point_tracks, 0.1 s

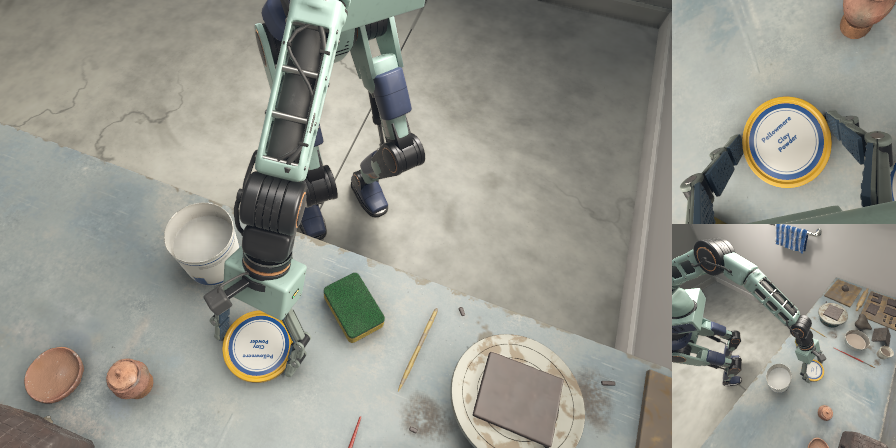R -124 192 751, -18 77 61, -89 -39 23, 113. Camera 760, -1 -50 -87
0: (261.7, 294.1, 0.678)
1: (292.7, 366.9, 0.735)
2: (219.2, 328.4, 0.766)

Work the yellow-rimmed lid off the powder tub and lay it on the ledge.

0: (261.3, 295.3, 0.683)
1: (299.4, 370.7, 0.738)
2: (213.7, 326.0, 0.775)
